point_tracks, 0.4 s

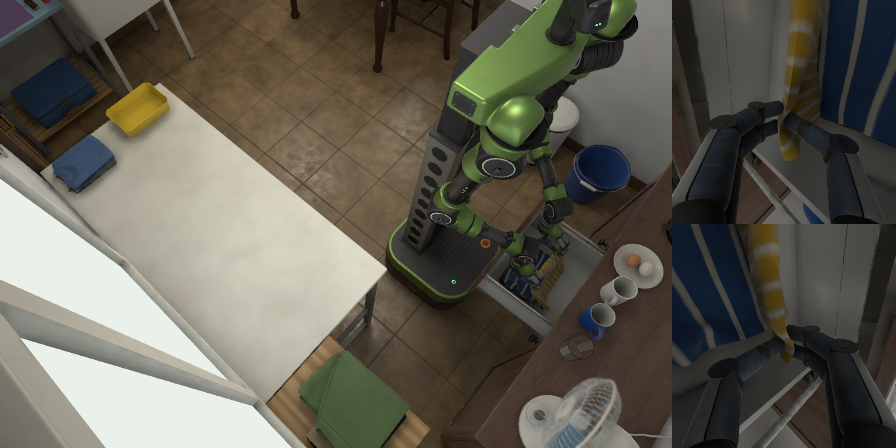R 752 231 1737, 58 68 46, 52 14 -85, 0, tips 0 -7 142, 12 9 145, -12 9 145. L 872 107 1790, 48 77 41, -51 -13 85, 0, tips 0 7 143, 12 -9 145, -12 -8 144. Base. Camera 1827, -3 -42 -91
0: (520.3, 263.6, 1.682)
1: (530.3, 282.9, 1.746)
2: (534.9, 284.2, 1.729)
3: (0.000, -0.007, 0.142)
4: (0.012, 0.009, 0.145)
5: (-0.012, 0.009, 0.145)
10: (548.5, 226.8, 1.741)
11: (555.0, 249.9, 1.799)
12: (559.7, 250.8, 1.782)
13: (0.000, 0.007, 0.143)
14: (0.012, -0.009, 0.145)
15: (-0.012, -0.008, 0.144)
base: (0.000, 0.000, 0.000)

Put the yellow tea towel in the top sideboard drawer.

0: (518.8, 263.3, 1.688)
1: (523.5, 280.6, 1.769)
2: (528.3, 282.5, 1.754)
3: (0.000, 0.010, 0.132)
4: (0.012, -0.007, 0.137)
5: (-0.012, -0.007, 0.138)
10: (547.1, 226.8, 1.746)
11: (548.1, 248.0, 1.822)
12: (553.0, 249.6, 1.807)
13: (0.000, -0.010, 0.133)
14: (0.012, 0.006, 0.138)
15: (-0.012, 0.008, 0.137)
